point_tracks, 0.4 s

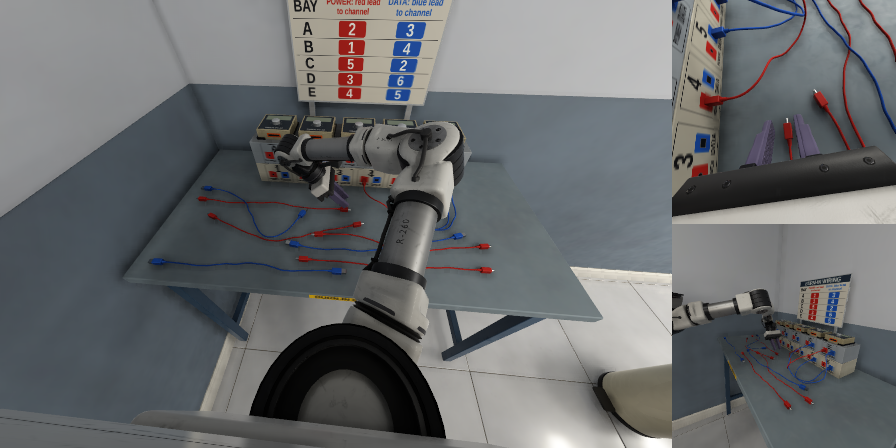R 26 -76 708, 65 51 57, -3 76 -64, 28. Base. Head 5 50. Camera 543, 0 -64 -77
0: (316.8, 174.9, 0.640)
1: (343.2, 193.7, 0.724)
2: (343.0, 204.2, 0.693)
base: (0.000, 0.000, 0.000)
head: (0.088, 0.871)

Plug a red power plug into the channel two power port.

0: (315.5, 177.7, 0.651)
1: (341.7, 196.5, 0.733)
2: (340.9, 207.0, 0.702)
